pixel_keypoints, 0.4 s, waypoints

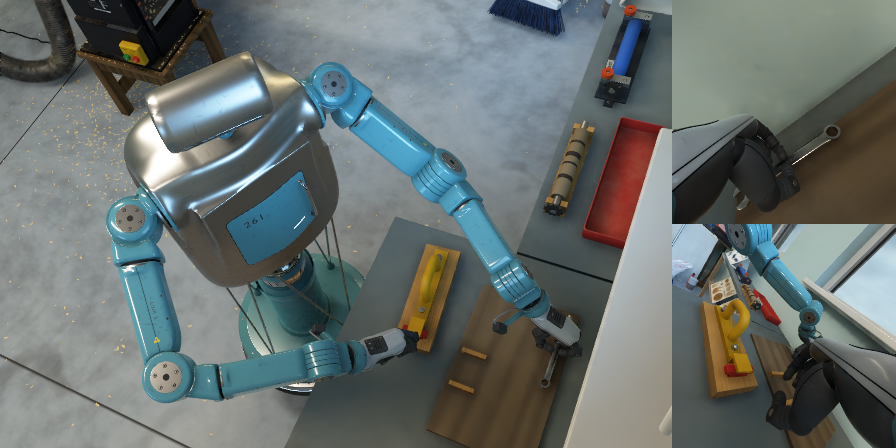R 138 269 1439, 43 38 82, 84 -50 -21, 10, tips 17 29 107, 18 65 108, 6 43 74. L 471 274 1465, 17 64 75, -89 -24 40, 2, tips 18 -33 107, 19 -56 108, 6 -45 64. Base. Camera 1473, -16 -51 -84

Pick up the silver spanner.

R543669500t500500500i500500500m500500500 L724642493715685492723689494t499498497i500502499m500501502
